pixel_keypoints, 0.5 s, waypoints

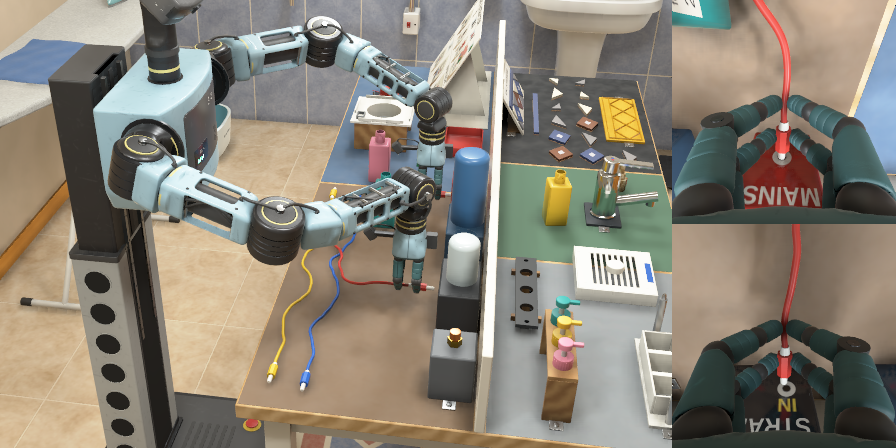R 145 119 1864, 0 85 53, 16 -52 84, 2, tips 18 -8 128, 19 9 129, -19 13 130, -19 -11 130. L 222 -78 2184, 2 86 52, 13 -51 85, 3, tips 19 10 130, 19 -9 130, -19 -13 131, -19 12 130. Base. Camera 1136, 0 -85 -53

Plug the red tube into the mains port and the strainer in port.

R573513500570590501571584499t500533473i500455453m500451449r500548450 L597382499595448498596453501t500500498i500502498m500506497r500495497 B499500500
